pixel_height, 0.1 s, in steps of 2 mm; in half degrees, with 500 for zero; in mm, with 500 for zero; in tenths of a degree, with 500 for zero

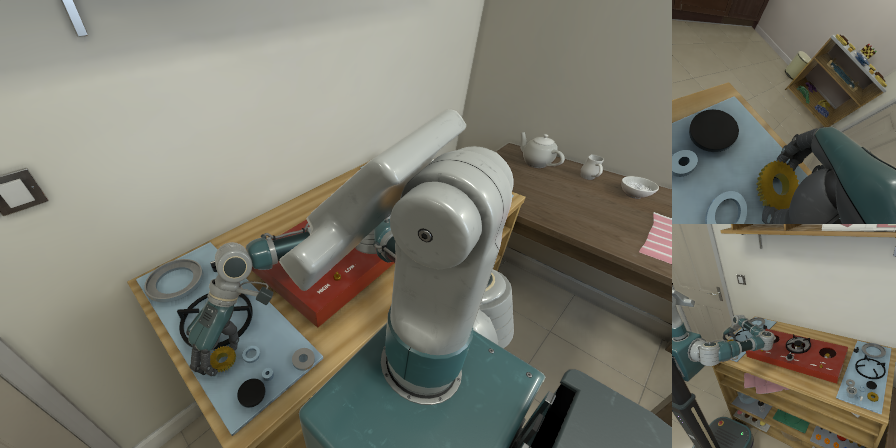R -277 674 407, 0 100 -1, -54 -1 -84, 48, tips 15 15 124, 24 78 125, 6 78 125, -10 40 62, -21 39 56. Base. Camera 1558, -2 61 79, 100 4 0

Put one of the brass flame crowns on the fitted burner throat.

R221344458500502500485t501515498i499491499m500491498r500500497l501500499 B500500500
